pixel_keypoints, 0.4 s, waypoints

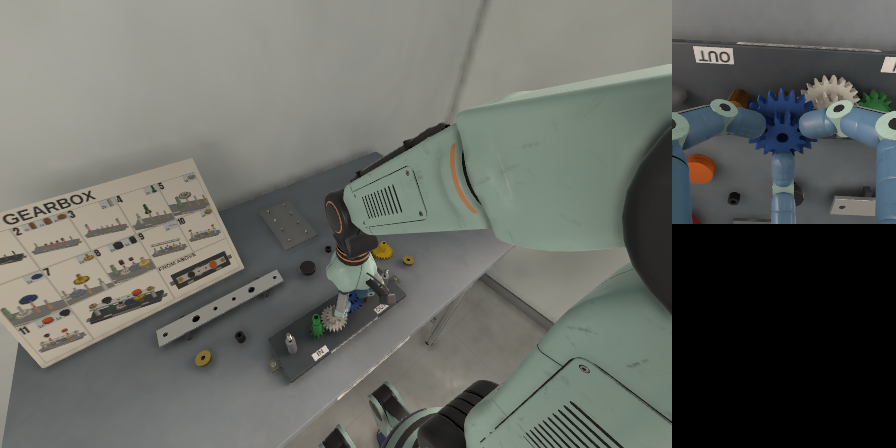R 29 159 556, 0 72 69, -99 11 -11, 28, tips 0 -23 132, 19 10 133, -19 10 132. Base. Camera 569, 0 -72 -69

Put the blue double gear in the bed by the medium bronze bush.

R515562515519610511505613514t500505497i493495495m507497495
